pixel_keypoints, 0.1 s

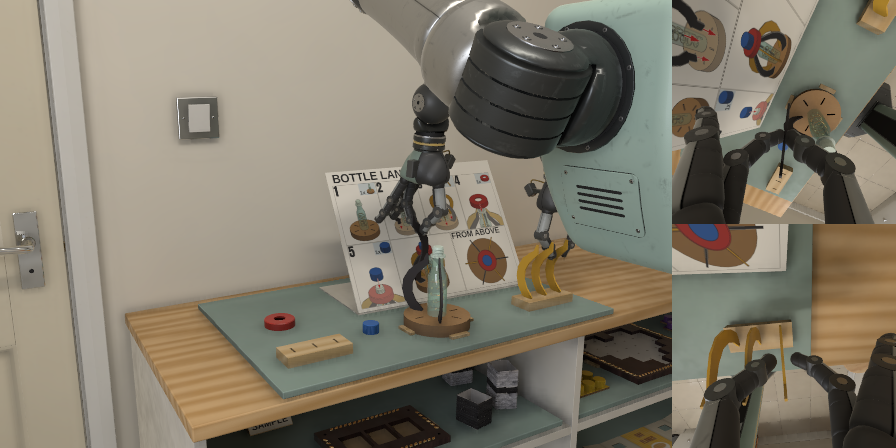R 457 53 1303, 6 98 21, 88 -15 44, 15, tips 0 -18 145, 23 101 131, 0 15 147, -23 101 131. L 162 3 1217, -6 96 29, 73 24 -64, 0, tips 0 9 144, 23 -83 144, 0 -5 146, -23 -84 143. Base. Camera 458, -1 -98 -22

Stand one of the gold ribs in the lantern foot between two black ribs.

R720452500714539501725535499t500500500i500502498m500500500r500502498 L609418486607512487599508489t500479488i500495496m500532479r500495496 B500500500
